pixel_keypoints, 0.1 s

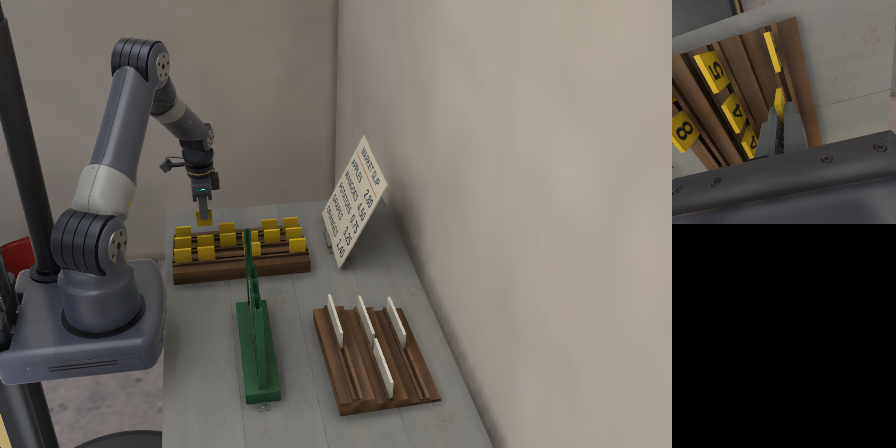R -339 -26 1914, -2 83 56, -19 -55 81, 5. Base. Camera 1135, 2 -83 -55

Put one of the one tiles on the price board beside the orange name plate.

R365406471370471474369467470 B500500500
